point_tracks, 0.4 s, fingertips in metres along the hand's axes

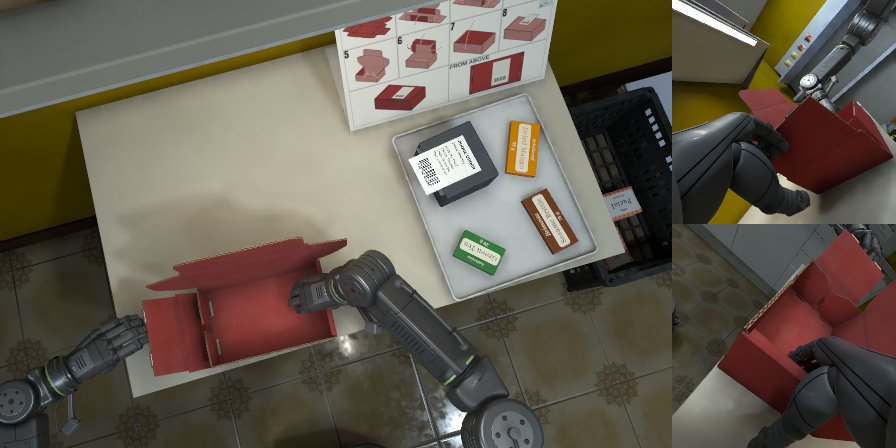R -24 147 1023, 11 18 98, -98 21 7, 81, tips 13 -10 103, 18 89 104, 3 90 106, -11 90 103, -23 86 87. L -333 202 941, 63 -24 74, -57 50 65, 48, tips 13 -9 104, 18 -69 106, 4 -69 105, -10 -70 102, -23 -72 91. Base. Camera 1052, 0 -21 -98
0: (312.6, 298.7, 0.905)
1: (348.6, 296.1, 1.019)
2: (296.4, 306.7, 1.026)
3 thumb: (0.013, -0.010, 0.103)
4 index: (0.018, 0.089, 0.104)
5 middle: (0.003, 0.090, 0.106)
6 ring: (-0.011, 0.090, 0.103)
7 little: (-0.023, 0.086, 0.087)
10: (73.9, 370.4, 0.852)
11: (135.5, 346.8, 0.963)
12: (149.0, 332.5, 0.919)
13 thumb: (0.013, -0.009, 0.104)
14 index: (0.018, -0.069, 0.106)
15 middle: (0.004, -0.069, 0.105)
16 ring: (-0.010, -0.070, 0.102)
17 little: (-0.023, -0.072, 0.091)
base: (0.000, 0.000, 0.000)

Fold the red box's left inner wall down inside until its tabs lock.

0: (311.3, 299.2, 0.912)
1: (348.5, 296.6, 1.024)
2: (297.1, 307.3, 1.034)
4 index: (0.018, 0.089, 0.105)
5 middle: (0.003, 0.095, 0.106)
7 little: (-0.023, 0.087, 0.086)
10: (99.3, 353.6, 0.834)
11: (161.1, 337.3, 0.943)
12: (178.5, 326.4, 0.898)
13 thumb: (0.012, -0.009, 0.105)
14 index: (0.018, -0.070, 0.106)
16 ring: (-0.011, -0.071, 0.102)
17 little: (-0.023, -0.072, 0.092)
